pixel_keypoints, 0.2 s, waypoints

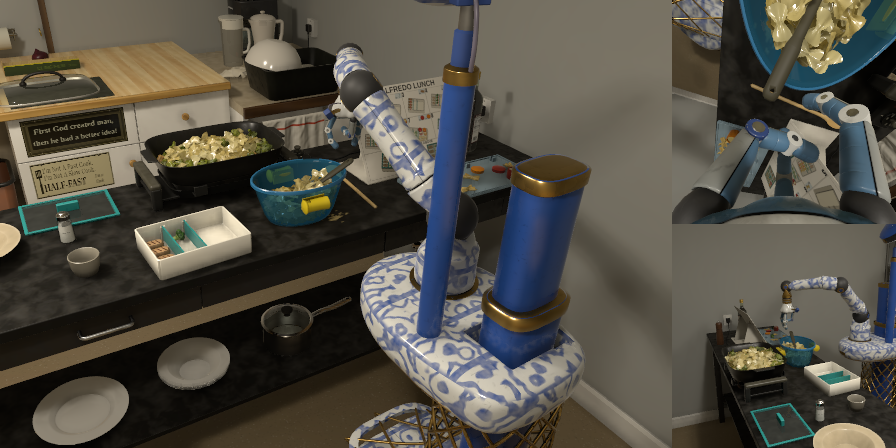R 33 -229 1745, -2 87 49, -37 -46 81, 46, tips 0 28 103, 28 16 147, -28 16 147. Base. Camera 1690, 2 -87 -50

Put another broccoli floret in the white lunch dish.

R511320500515386502507375498t500500500i500500500m500500500 B498449435
